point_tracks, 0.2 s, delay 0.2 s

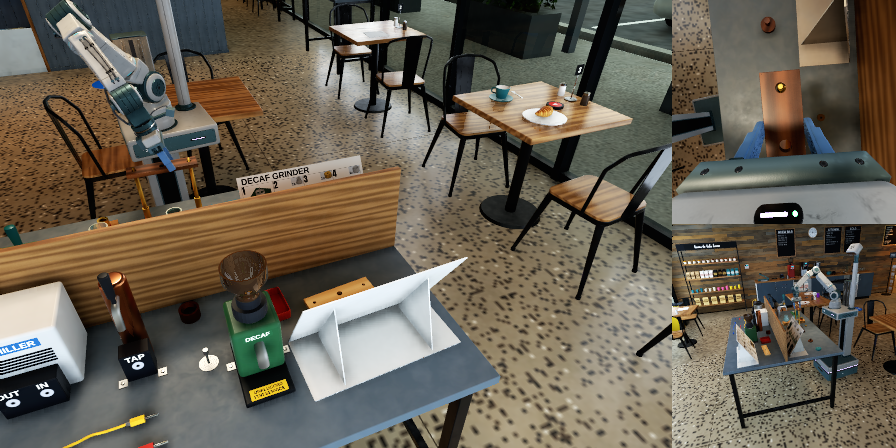R -520 -192 1385, 30 70 65, 37 54 -76, 55. Base. Camera 949, -1 -81 -58
0: (146.9, 129.6, 1.307)
1: (167.8, 156.6, 1.413)
2: (170.0, 167.0, 1.357)
base: (0.000, 0.000, 0.000)

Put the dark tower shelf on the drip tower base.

0: (147.8, 132.8, 1.313)
1: (168.7, 160.2, 1.415)
2: (170.6, 169.3, 1.366)
